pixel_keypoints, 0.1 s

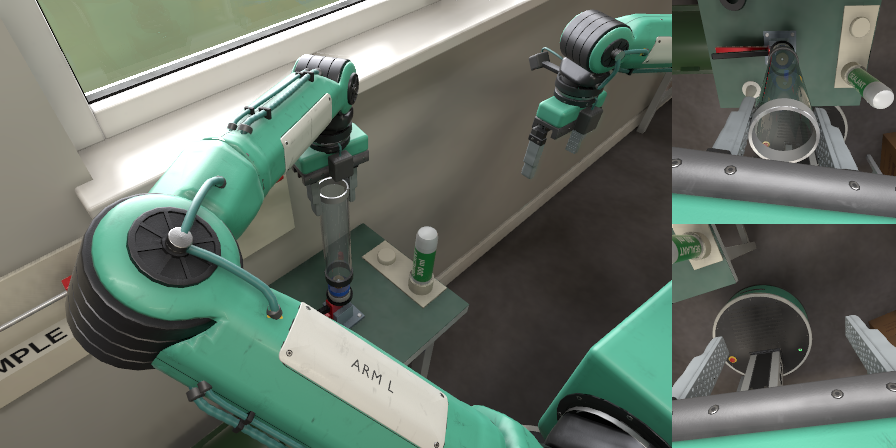R 385 -118 792, 4 70 71, 83 -42 36, 110. L -4 -40 736, 5 69 72, 87 -38 30, 52. Base. Camera 844, -5 -70 -71

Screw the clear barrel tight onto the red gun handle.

R736309501 L492388517512463513479485516 B500500500
